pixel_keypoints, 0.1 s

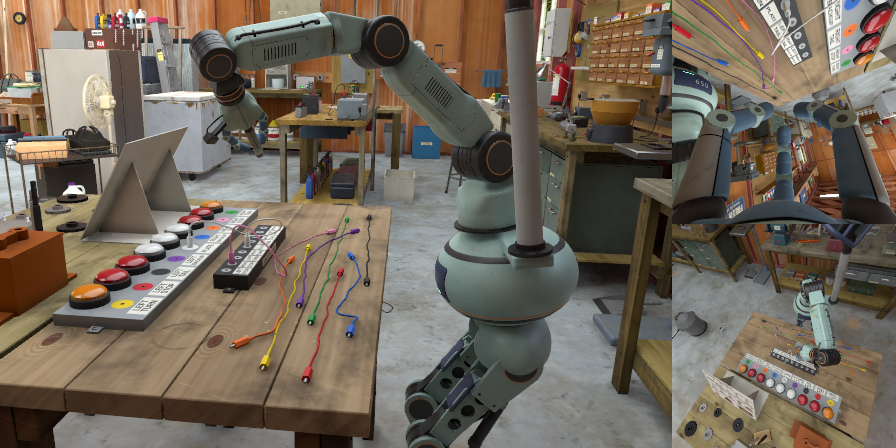R -180 -173 1264, 19 56 81, -44 -69 58, 27, tips 0 -22 146, 18 11 146, -19 11 147. Base. Camera 464, 1 -96 -27

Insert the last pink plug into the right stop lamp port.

R409335538436398534423383535t500501500i501500500m500500500 B500500500
